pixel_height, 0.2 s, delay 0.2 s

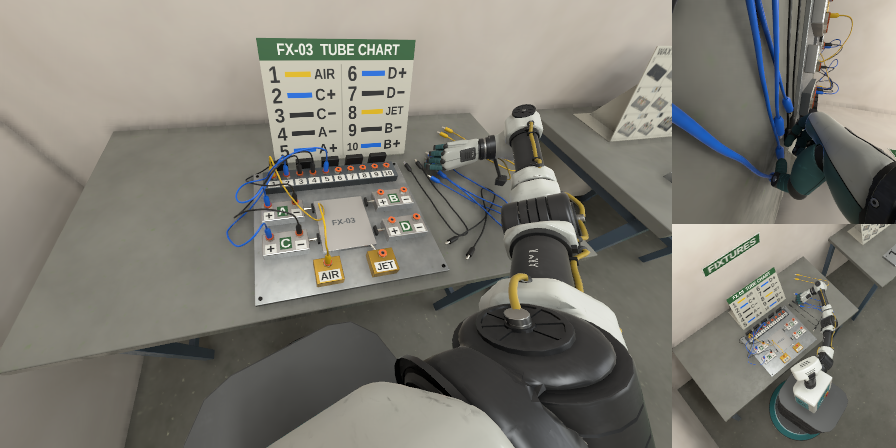R 341 476 571, -42 61 67, -84 0 -54, 10, tips 18 29 106, 18 65 107, 6 43 74, -10 40 66, -21 39 60. Base. Head -27 48. Camera 487, 6 84 55, 100 -7 0

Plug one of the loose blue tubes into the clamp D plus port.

R428162001500500500493t500505500i501495500m500501500r500500500l500500500 B500500500
